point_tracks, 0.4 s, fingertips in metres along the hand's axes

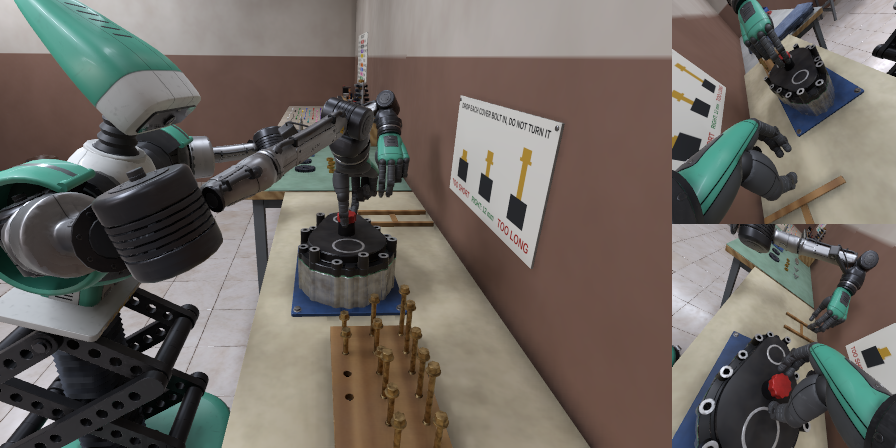R 22 -18 791, 0 93 37, 19 -36 91, 45, tips 15 17 124, 24 77 125, 6 77 126, -10 40 66, -21 39 60. L 121 -89 1037, -2 92 40, -3 -40 92, 30, tips 15 -24 124, 24 -69 125, 6 -69 125, -10 -40 66, -21 -39 60. Base. Camera 429, 1 -92 -38
0: (347.1, 152.1, 0.746)
1: (343.3, 219.4, 0.761)
2: (348.9, 208.0, 0.820)
3 thumb: (0.015, 0.017, 0.124)
4 index: (0.024, 0.077, 0.125)
5 middle: (0.006, 0.077, 0.126)
6 ring: (-0.010, 0.040, 0.066)
7 little: (-0.021, 0.039, 0.060)
10: (385.6, 141.0, 0.989)
11: (381.1, 185.0, 1.059)
12: (383.9, 191.2, 1.014)
13 thumb: (0.015, -0.024, 0.124)
14 index: (0.024, -0.069, 0.125)
15 middle: (0.006, -0.069, 0.125)
16 ring: (-0.010, -0.040, 0.066)
17 little: (-0.021, -0.039, 0.060)
base: (0.000, 0.000, 0.000)

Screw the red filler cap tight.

0: (347.3, 152.1, 0.747)
1: (357.5, 218.3, 0.767)
2: (336.6, 208.9, 0.816)
7 little: (-0.021, 0.039, 0.059)
10: (385.7, 141.0, 0.989)
11: (381.1, 185.0, 1.060)
12: (383.9, 191.2, 1.014)
13 thumb: (0.015, -0.025, 0.124)
16 ring: (-0.010, -0.041, 0.066)
17 little: (-0.021, -0.039, 0.059)
